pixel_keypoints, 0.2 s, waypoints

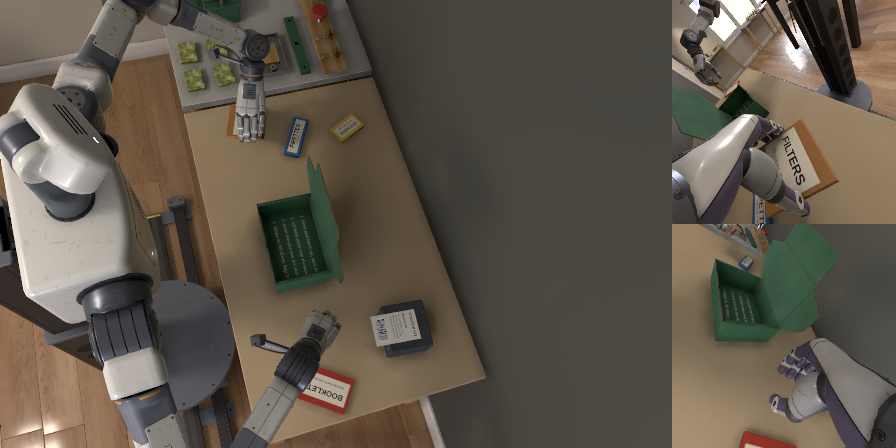R -54 257 1367, -4 32 95, 43 -85 30, 32, tips 15 24 124, 21 70 125, 4 71 125, -12 71 121, -27 72 110. L -250 -287 1614, -8 42 91, 6 -91 42, 96, tips 15 13 123, 21 -104 125, 4 -103 125, -12 -104 121, -28 -99 105. Base. Camera 2268, 8 -39 -92

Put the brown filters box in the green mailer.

R477648500t500500500i500500500r500500500l500500500 L415327483418342483416390485t500490502i500503501m500503500r500502501l500500500 B500500500
